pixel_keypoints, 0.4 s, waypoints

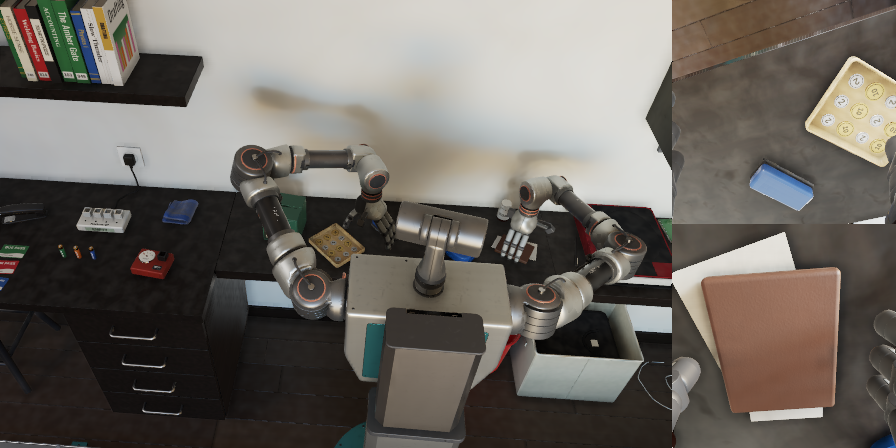R 599 65 1981, -3 71 70, -51 59 -62, 109, tips 0 -64 145, 23 63 147, 0 63 147, -23 63 147. L 98 25 1799, -1 71 71, -90 -32 30, 126, tips 0 76 145, 23 -74 146, 0 -74 146, -23 -74 146. Base. Camera 1476, 2 -70 -71

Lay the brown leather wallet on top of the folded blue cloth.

R685494507681516505670549509t500504500i500492500m500493500r500492500 L534468500t500500500i500500500m500500500r500500500 B500500500
